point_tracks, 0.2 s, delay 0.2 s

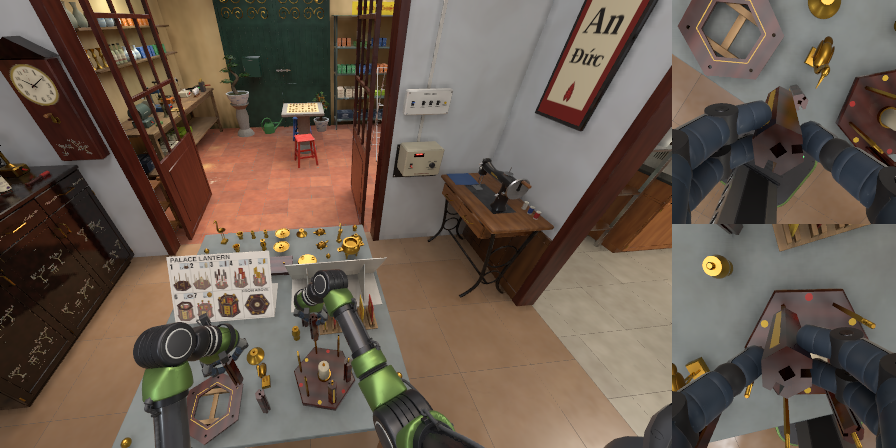R -78 314 869, 4 70 71, 100 2 -7, 18, tips 0 -18 145, 12 16 146, -12 19 146. L -275 348 667, -10 69 72, 80 -37 47, 17, tips 0 16 146, 12 -16 146, -12 -20 146. Base. Head -6 38. Camera 1841, 0 -79 -61
0: (307.6, 299.9, 0.784)
1: (305.9, 317.3, 0.871)
2: (317.3, 317.7, 0.868)
3: (0.000, -0.018, 0.145)
4: (0.012, 0.016, 0.146)
5: (-0.012, 0.019, 0.146)
10: (216.9, 342.1, 0.581)
11: (234.5, 354.8, 0.676)
12: (219.9, 363.7, 0.659)
13: (0.000, 0.016, 0.146)
14: (0.012, -0.016, 0.146)
15: (-0.012, -0.020, 0.146)
base: (0.000, 0.000, 0.000)
head: (-0.110, 0.660)

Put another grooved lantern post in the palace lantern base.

0: (308.8, 310.1, 0.816)
1: (309.3, 326.0, 0.902)
2: (316.0, 326.3, 0.900)
3: (0.000, -0.007, 0.142)
4: (0.012, 0.009, 0.143)
5: (-0.012, 0.006, 0.141)
10: (216.9, 342.1, 0.581)
11: (231.7, 356.5, 0.672)
12: (223.0, 361.9, 0.662)
13: (0.000, 0.009, 0.143)
14: (0.012, -0.014, 0.146)
15: (-0.012, -0.010, 0.143)
